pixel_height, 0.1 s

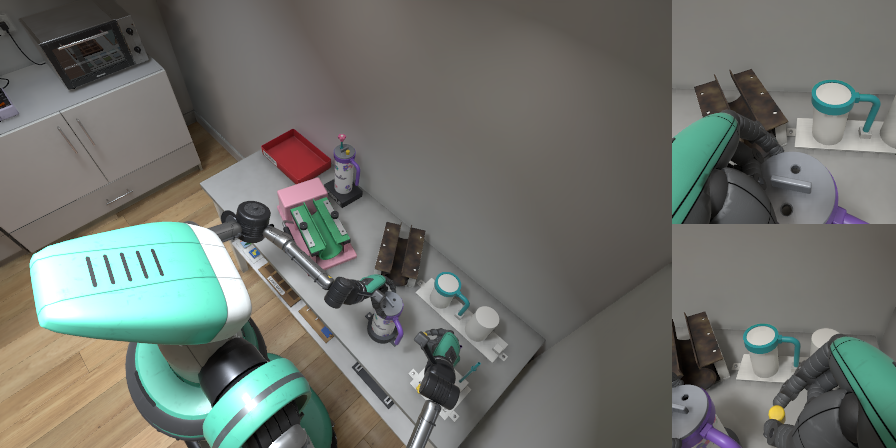R 242 978 350, -31 79 53, 87 0 50, 4, tips 15 33 124, 16 57 125, 7 45 63, -10 43 56, -22 42 51. L 163 1049 476, 48 85 -22, -42 0 -91, 49, tips 15 -3 124, 15 -90 125, 6 -43 66, -10 -41 58, -21 -40 53. Base. Camera 1265, 1 81 59, 100 -1 0

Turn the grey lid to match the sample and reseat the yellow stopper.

R425335287500500500496t500508498i501492497m500499501r500500500l500500500 L388301217500513500485t500489500i501514500m500500498r500500500l500499499 B500500500
